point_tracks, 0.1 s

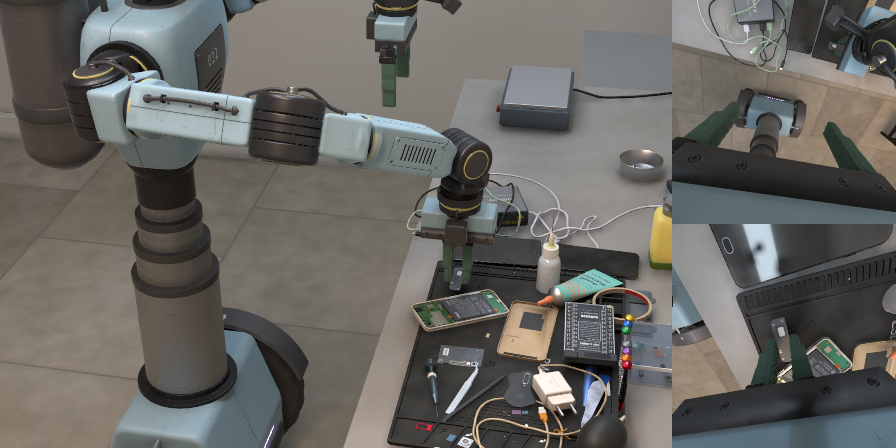R 192 79 1736, 3 86 50, 97 10 -22, 16. L 96 -223 1745, 2 86 50, -23 50 -84, 110. Camera 975, -2 -86 -50
0: (458.8, 206.7, 1.675)
1: (445.2, 271.7, 1.740)
2: (467.9, 274.1, 1.732)
10: (395.5, 10.3, 1.684)
11: (387.6, 99.3, 1.690)
12: (402.4, 67.4, 1.799)

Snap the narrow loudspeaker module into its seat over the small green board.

0: (459.5, 206.2, 1.674)
1: (446.2, 271.1, 1.738)
2: (468.0, 273.8, 1.730)
10: (395.5, 10.3, 1.684)
11: (387.6, 99.3, 1.690)
12: (402.4, 67.5, 1.799)
